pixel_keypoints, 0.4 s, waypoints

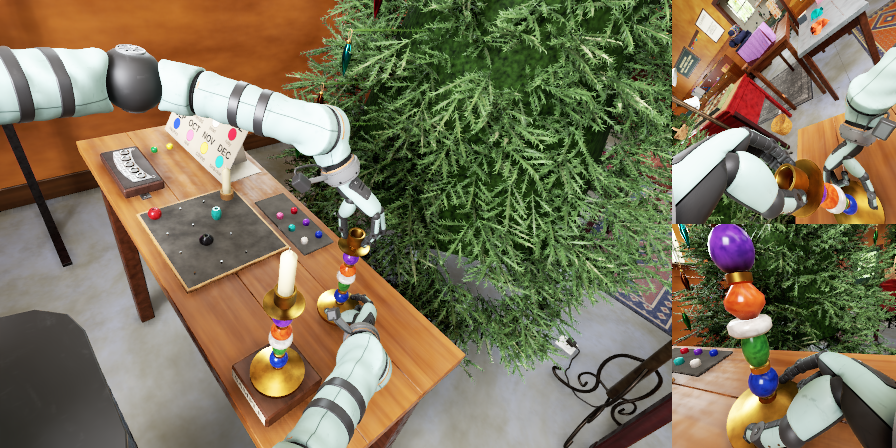R 15 176 807, -58 -1 81, 77 -34 54, 38, tips 22 5 104, 19 74 106, 5 38 55. L 35 22 686, -17 75 64, -95 -29 9, 24, tips 13 -21 104, 20 -57 106, 6 -59 105. Base. Camera 662, 15 -75 -64

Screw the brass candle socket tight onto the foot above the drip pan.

R543646511496635514512622504t492508500i494493500m500500499 L535436505512506520529530489t500501500i500498500m500498500 B500500500
